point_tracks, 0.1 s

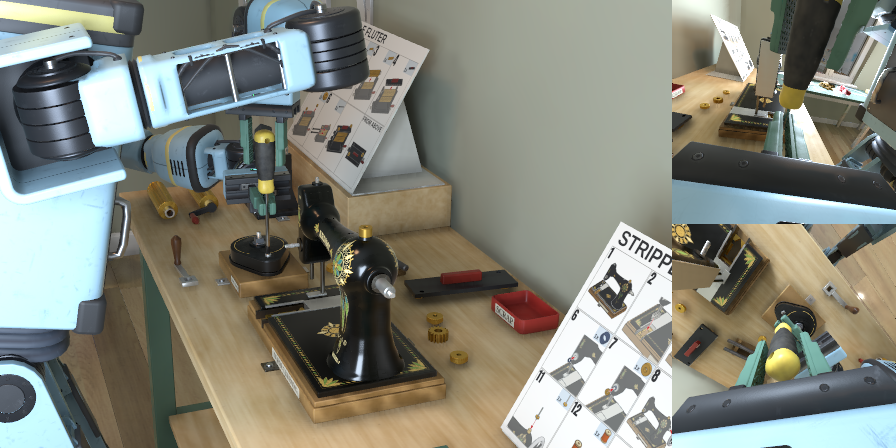R -116 -108 1616, 0 94 35, -97 -8 23, 44. L -114 -28 1646, 24 41 -88, -97 9 -22, 6. Base. Camera 696, 0 -94 -35
0: (261.4, 82.7, 1.574)
1: (282.3, 157.3, 1.608)
2: (244.9, 154.6, 1.623)
10: (253.5, 178.9, 1.752)
11: (257.9, 206.4, 1.643)
12: (273.3, 205.1, 1.649)
base: (0.000, 0.000, 0.000)

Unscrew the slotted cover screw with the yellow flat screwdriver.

0: (261.6, 82.8, 1.574)
1: (277.8, 159.7, 1.596)
2: (249.8, 152.3, 1.635)
10: (253.4, 178.9, 1.752)
11: (257.5, 206.4, 1.643)
12: (273.6, 205.1, 1.649)
